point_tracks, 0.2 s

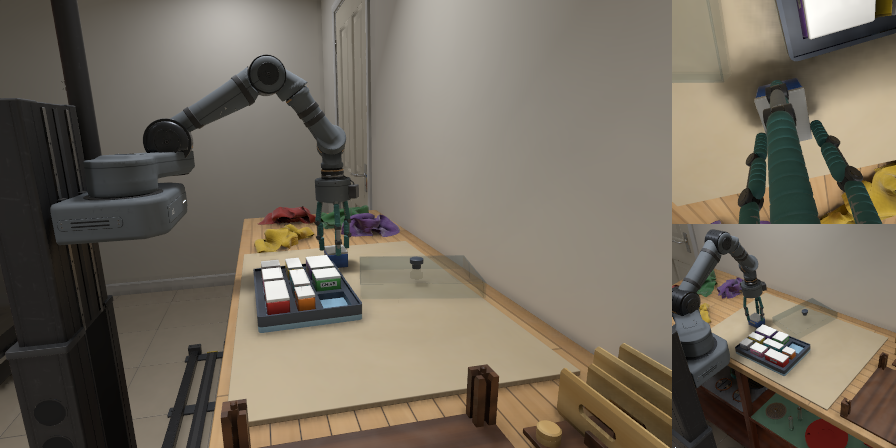R -1 66 1175, 4 97 23, -76 18 -62, 68. Base. Camera 396, -3 -97 -23
0: (332.9, 204.9, 1.148)
1: (345.9, 242.7, 1.202)
2: (322.7, 249.1, 1.147)
base: (0.000, 0.000, 0.000)

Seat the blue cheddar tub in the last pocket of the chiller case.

0: (332.5, 195.6, 1.136)
1: (344.9, 234.4, 1.188)
2: (323.4, 240.1, 1.138)
